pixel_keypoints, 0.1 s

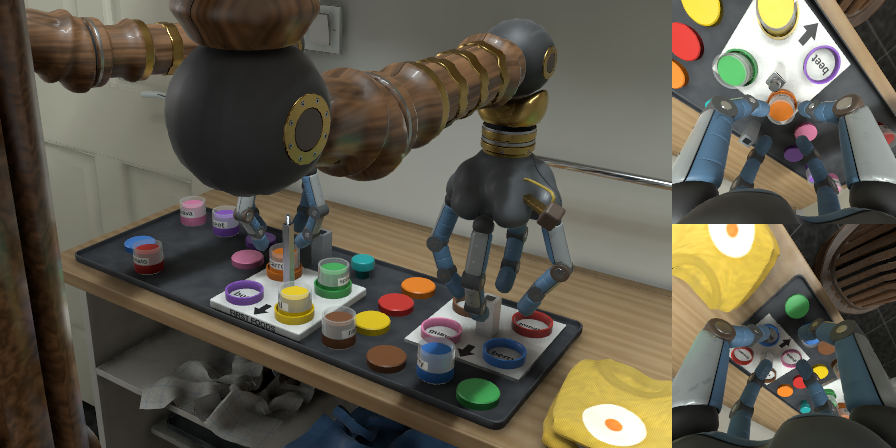R 189 83 950, -1 92 39, -86 -21 46, 62, tips 0 -41 179, 41 0 179, 0 41 179, -41 0 179. L -85 9 1202, 0 92 40, -60 31 -73, 63, tips 0 41 179, 41 0 179, 0 -41 179, -41 0 179. Base. Camera 571, 1 -92 -39

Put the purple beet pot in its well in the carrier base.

R664463500i500500500m500500500r500500500 L430376524411498523452475521t500500500i500500500m500500500r500500500 B500500500
